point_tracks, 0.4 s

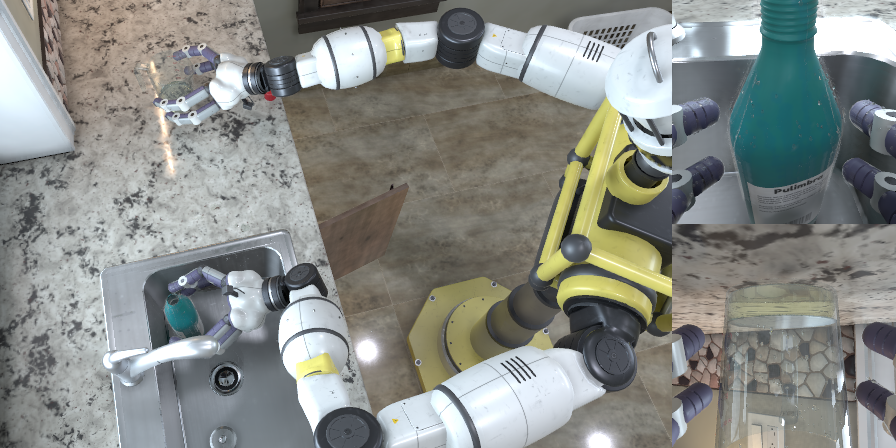R -448 -389 1649, -93 -2 38, -19 88 -43, 139, tips 30 -82 234, 29 82 234, -29 82 234, -29 -83 234. L -386 234 1488, -94 25 24, -14 -90 42, 114, tips 30 70 234, 29 -70 234, -29 -70 234, -29 70 235. Camera 2199, 7 -43 -90
0: (211.7, 81.5, 1.604)
1: (184.1, 63.2, 1.684)
2: (166.5, 107.1, 1.615)
3: (0.030, -0.082, 0.234)
4: (0.029, 0.082, 0.234)
5: (-0.029, 0.082, 0.234)
6: (-0.029, -0.083, 0.234)
10: (224.9, 304.8, 1.460)
11: (181.9, 290.1, 1.516)
12: (183.3, 341.1, 1.460)
13: (0.030, 0.070, 0.234)
14: (0.029, -0.070, 0.234)
15: (-0.029, -0.070, 0.234)
16: (-0.029, 0.070, 0.235)

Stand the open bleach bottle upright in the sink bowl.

0: (221.7, 80.3, 1.592)
1: (194.0, 60.3, 1.674)
2: (175.4, 107.8, 1.600)
3: (0.030, -0.088, 0.234)
4: (0.029, 0.088, 0.234)
5: (-0.029, 0.088, 0.234)
6: (-0.029, -0.088, 0.234)
10: (235.8, 301.4, 1.446)
11: (191.9, 285.0, 1.504)
12: (193.9, 339.9, 1.444)
13: (0.030, 0.074, 0.234)
14: (0.029, -0.075, 0.234)
15: (-0.029, -0.074, 0.234)
16: (-0.029, 0.075, 0.235)
